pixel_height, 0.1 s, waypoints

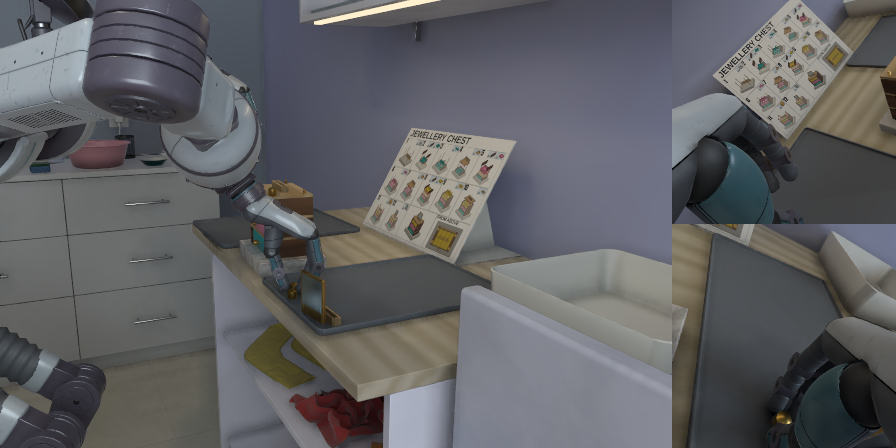R -80 363 1069, 1 100 0, 100 -1 -5, 11, tips 21 42 154, 33 74 155, 9 74 155. L -273 118 1597, 5 100 0, -100 5 8, 28, tips 22 -34 153, 34 -83 155, 9 -82 154. Base. Camera 388, 0 23 97, 100 0 0

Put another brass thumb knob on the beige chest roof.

R292279026500502501489t501514495i499494498m499493497 L231127270500499500499t500500500i500500500m501500500 B500499500
